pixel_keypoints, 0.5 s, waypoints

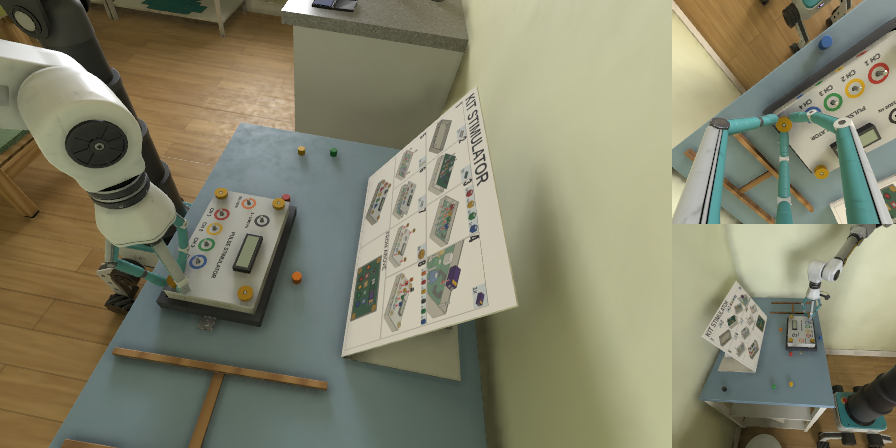R -258 88 537, -9 62 78, 96 -15 23, 21, tips 0 -17 199, 16 6 199, -15 9 199. Base. Camera 557, 8 -62 -78

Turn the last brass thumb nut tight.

R313514498328597482349564515t500497501i500503501m501500501 B500500500
